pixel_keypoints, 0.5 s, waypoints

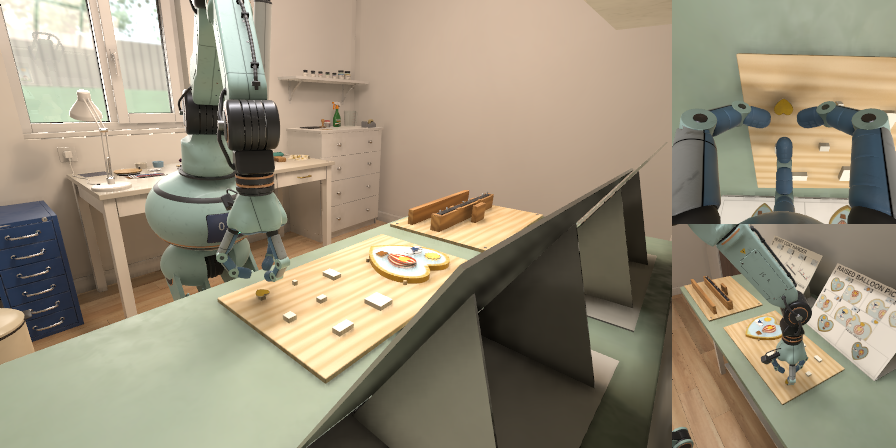R -130 89 613, -1 94 33, 96 -9 28, 30, tips 0 -23 133, 20 12 133, -20 12 133. Base. Camera 335, 1 -95 -32

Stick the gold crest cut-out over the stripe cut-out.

R421506522413604522438598518t500499500i500499500m500500500 B500500500
